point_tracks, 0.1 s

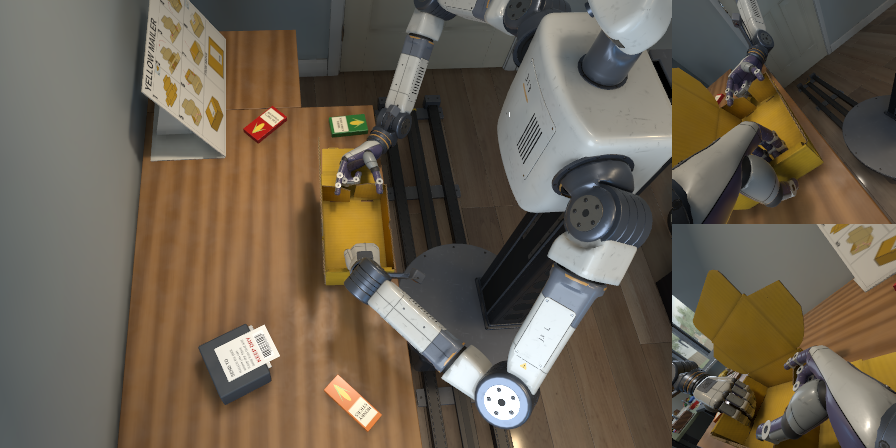R 53 -82 1390, 4 93 -35, -100 1 -7, 59, tips 20 -4 124, 17 97 126, 6 44 73, -10 40 65, -22 39 58. L 76 116 1334, 2 50 87, 3 87 -50, 33, tips 15 -25 125, 21 -72 126, 4 -73 126, -13 -71 122, -28 -72 109. Camera 1256, 5 -47 -88
0: (354.5, 144.9, 1.433)
1: (373.3, 188.8, 1.393)
2: (340.7, 189.2, 1.387)
3: (0.020, -0.004, 0.124)
4: (0.017, 0.097, 0.126)
5: (0.006, 0.044, 0.073)
6: (-0.010, 0.040, 0.065)
7: (-0.022, 0.039, 0.058)
10: (369.7, 249.5, 1.230)
11: (368.6, 283.7, 1.321)
12: (367.2, 262.9, 1.348)
13: (0.015, -0.025, 0.125)
14: (0.021, -0.072, 0.126)
15: (0.004, -0.073, 0.126)
16: (-0.013, -0.071, 0.122)
17: (-0.028, -0.072, 0.109)

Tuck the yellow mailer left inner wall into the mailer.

0: (354.1, 145.9, 1.436)
1: (372.8, 189.6, 1.397)
2: (340.6, 190.1, 1.391)
3: (0.015, -0.004, 0.124)
4: (0.015, 0.096, 0.126)
5: (0.006, 0.044, 0.072)
7: (-0.021, 0.040, 0.058)
10: (356.2, 255.2, 1.228)
11: (368.1, 285.4, 1.320)
12: (368.2, 265.6, 1.342)
13: (0.015, -0.030, 0.125)
14: (0.021, -0.072, 0.125)
16: (-0.013, -0.070, 0.122)
17: (-0.027, -0.067, 0.109)
